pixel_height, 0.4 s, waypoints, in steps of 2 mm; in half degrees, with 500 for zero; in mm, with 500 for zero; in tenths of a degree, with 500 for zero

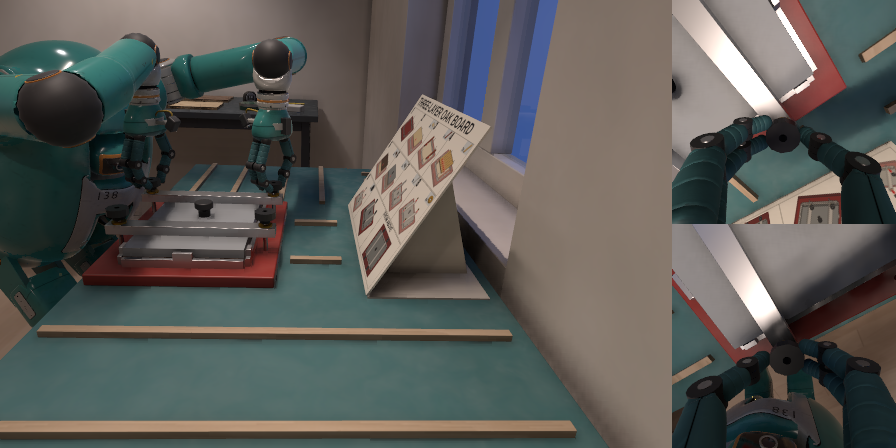R -359 264 889, 0 100 0, -41 0 -91, 29, tips 0 -22 145, 12 23 147, -12 25 147. L -117 264 899, 0 100 0, 60 0 80, 28, tips 0 23 146, 12 -20 147, -12 -23 147. Base. Camera 1178, 1 36 93, 100 -4 0

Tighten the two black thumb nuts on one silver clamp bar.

R152178457500602500482t500520492i500482494m500480494 L273182456500602499483t500478490i500514494m500515494 B500500500
